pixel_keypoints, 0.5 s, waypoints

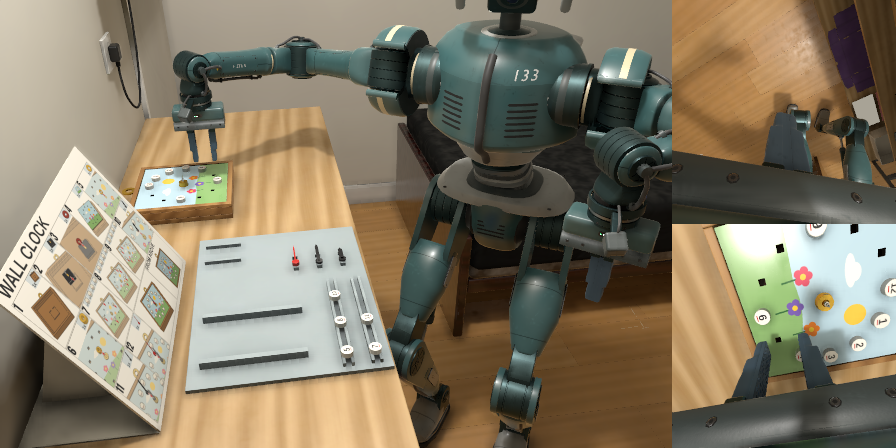R -304 -159 1420, 3 85 53, -99 9 -10, 31. L 367 94 868, 3 85 53, -83 -27 48, 0. Base. Camera 690, -3 -85 -52

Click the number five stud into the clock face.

R390359388409438394384441393 L773490500 B500500500
